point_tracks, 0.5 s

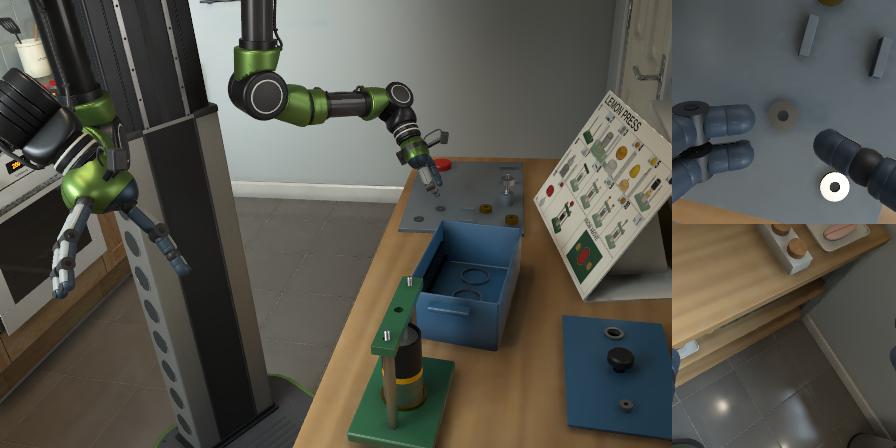R -250 58 736, 36 90 -25, -71 9 -70, 126, tips 0 -75 146, 12 74 147, -12 74 147. L 241 -77 1476, 50 78 38, -6 47 -88, 32, tips 0 25 129, 12 -24 131, -12 -24 131. Base. Camera 707, -9 -88 -47
0: (98.1, 182.5, 0.766)
1: (178.7, 263.7, 0.787)
2: (62.0, 281.1, 0.685)
3: (0.000, -0.075, 0.146)
4: (0.012, 0.074, 0.147)
5: (-0.012, 0.074, 0.147)
10: (413.6, 149.2, 1.430)
11: (437.0, 195.4, 1.453)
12: (435.3, 186.2, 1.499)
13: (0.000, 0.025, 0.129)
14: (0.012, -0.024, 0.131)
15: (-0.012, -0.024, 0.131)
base: (0.000, 0.000, 0.000)

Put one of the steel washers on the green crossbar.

0: (98.2, 182.4, 0.766)
1: (178.9, 263.6, 0.787)
2: (62.2, 281.1, 0.685)
10: (432.6, 154.4, 1.434)
11: (440.4, 205.1, 1.465)
12: (438.6, 195.6, 1.511)
